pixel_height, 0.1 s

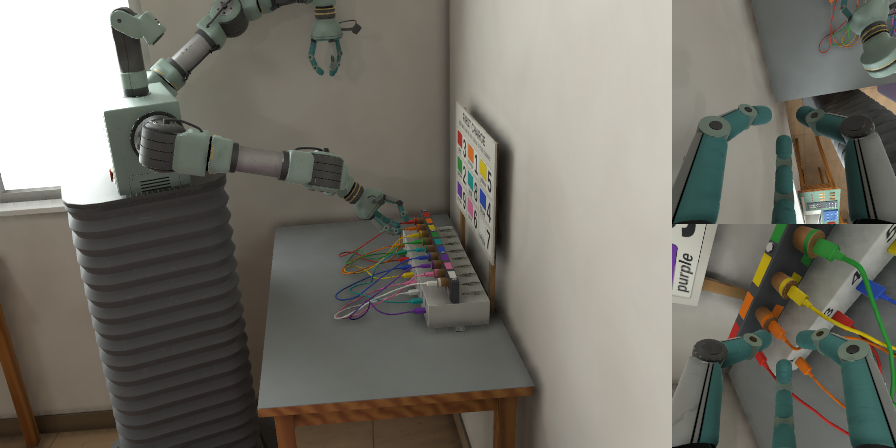R 129 780 1800, 76 65 4, -64 76 -3, 30, tips 0 -23 146, 19 11 146, -20 12 146. L -46 375 2044, 0 100 0, 37 0 -93, 30, tips 0 23 147, 20 -11 147, -20 -11 147. Camera 902, -3 39 92, 100 7 0

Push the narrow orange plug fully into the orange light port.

R403226113500498500491t500508500i494496500m507496500 L328069528500500500501t500500500i501500500m500500500
